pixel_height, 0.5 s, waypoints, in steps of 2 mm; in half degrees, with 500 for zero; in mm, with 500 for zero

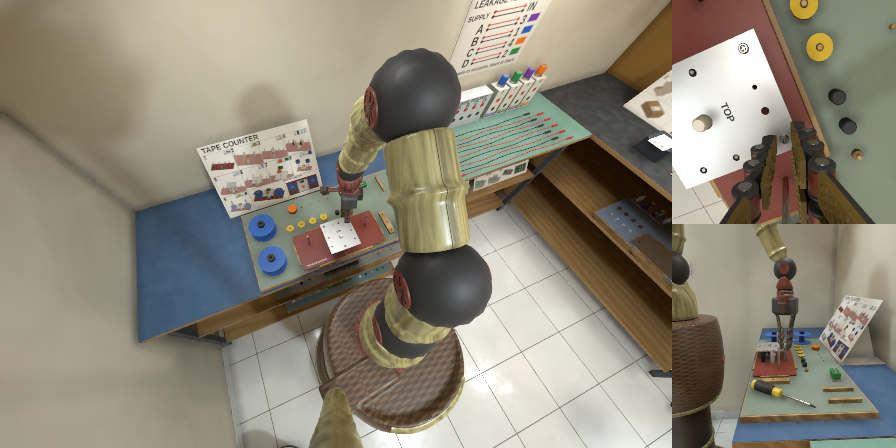R 43 828 495, 0 100 0, -3 0 100, 14. Camera 1728, 0 87 49, 100 0 0

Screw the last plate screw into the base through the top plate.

R345215450500363500500
